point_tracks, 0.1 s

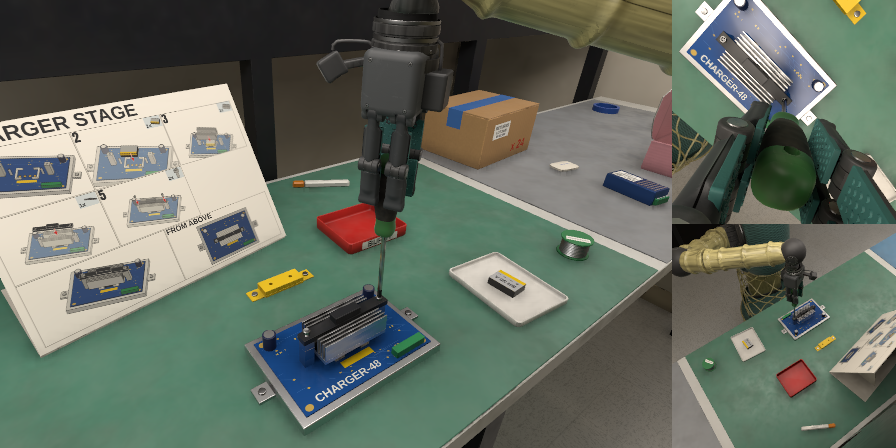R 60 -46 484, -4 86 51, 42 -45 79, 31. Base. Camera 440, 3 -86 -51
0: (399.8, 74.8, 0.423)
1: (380.1, 192.1, 0.464)
2: (394.4, 175.3, 0.504)
base: (0.000, 0.000, 0.000)

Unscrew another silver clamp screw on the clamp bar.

0: (398.9, 69.1, 0.421)
1: (384.3, 182.2, 0.474)
2: (391.0, 176.0, 0.490)
